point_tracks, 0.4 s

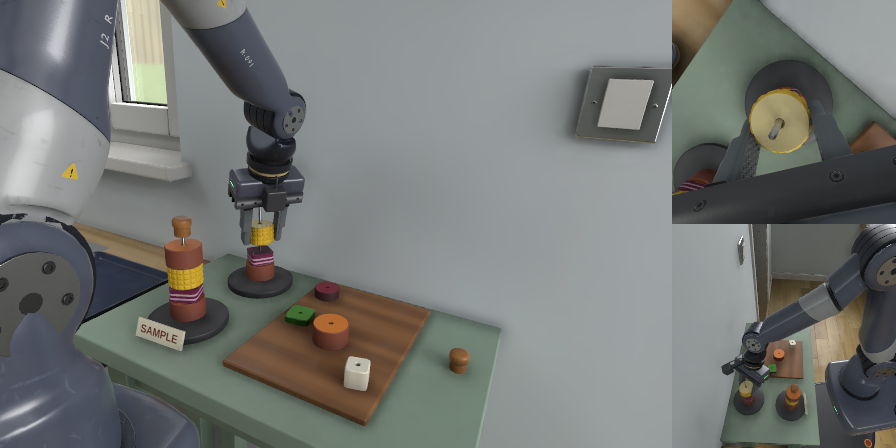R -129 18 709, -19 81 56, 87 -12 47, 45. Camera 347, 5 -95 -32
0: (267.3, 172.6, 0.641)
1: (242.2, 235.8, 0.693)
2: (278.0, 230.8, 0.724)

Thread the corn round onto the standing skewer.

0: (267.9, 183.5, 0.647)
1: (238.4, 246.2, 0.695)
2: (282.6, 239.4, 0.734)
